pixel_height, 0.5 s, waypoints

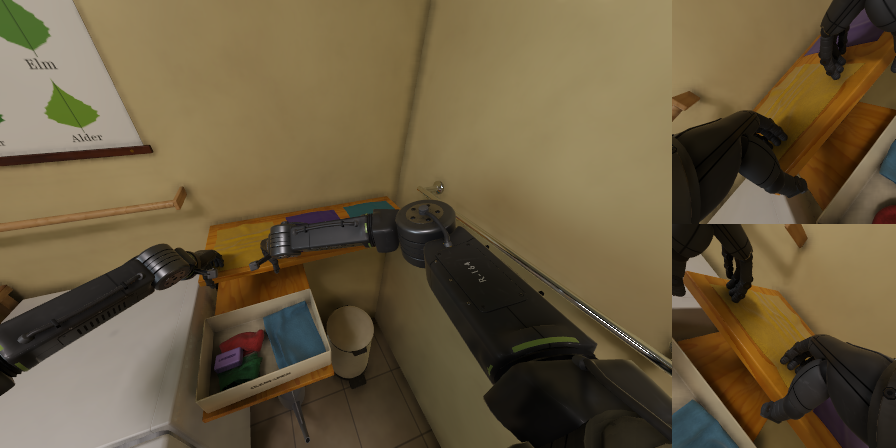R -192 484 480, -8 99 13, -57 -15 81, 56, tips 13 5 104, 18 74 105, 3 74 105, -11 74 102, -23 76 91. L -337 483 431, -1 99 15, 9 15 -98, 56, tips 13 -6 105, 17 -73 106, 3 -74 106, -10 -74 102, -23 -76 92. Base. Head -20 35. Camera 751, 0 58 81, 100 0 0

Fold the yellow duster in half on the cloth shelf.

R272267254530499521491t500504500i500497500m500498500r500496500l500496500 L217280253536500503494t500493499i500505500m500503499r500505500l500505500 B500500500
